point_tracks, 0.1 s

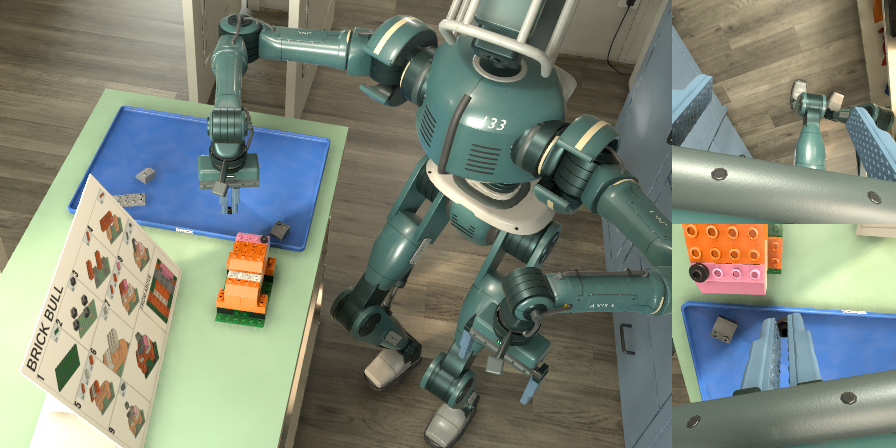R -209 -35 1612, -8 67 74, -99 5 -16, 8. L 257 239 1323, -8 67 74, -74 -53 41, 110. Base. Camera 1335, 8 -67 -74
0: (227.5, 160.9, 1.524)
1: (235.7, 204.9, 1.614)
2: (221.2, 205.7, 1.610)
10: (512.3, 328.4, 1.234)
11: (462.2, 347.6, 1.349)
12: (528.7, 396.4, 1.296)
base: (0.000, 0.000, 0.000)

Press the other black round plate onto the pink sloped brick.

0: (231.9, 168.2, 1.513)
1: (237.9, 212.5, 1.602)
2: (227.4, 212.5, 1.600)
10: (512.3, 328.4, 1.234)
11: (462.3, 347.7, 1.349)
12: (528.8, 396.5, 1.296)
